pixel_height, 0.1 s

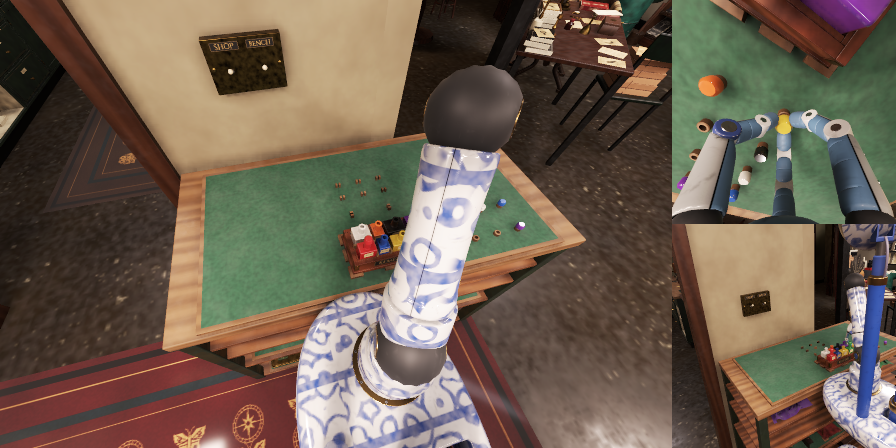R 310 614 469, 0 100 0, -25 0 97, 15, tips 0 -16 146, 14 8 146, -13 8 146. Base. Head -15 55. Camera 662, 0 82 57, 100 0 0

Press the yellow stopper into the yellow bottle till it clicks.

R444206077500500500485t500514493i482490489m518489488 B500500500
